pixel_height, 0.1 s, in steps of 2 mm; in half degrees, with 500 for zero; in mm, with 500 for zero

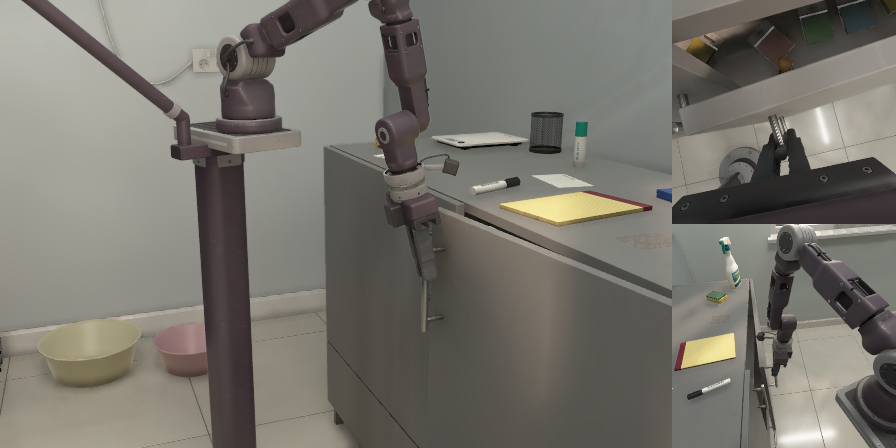R 153 408 1196, 23 97 8, 32 0 -95, 12. Camera 1168, 0 26 97, 100 1 0

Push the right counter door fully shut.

R438267380501504498488
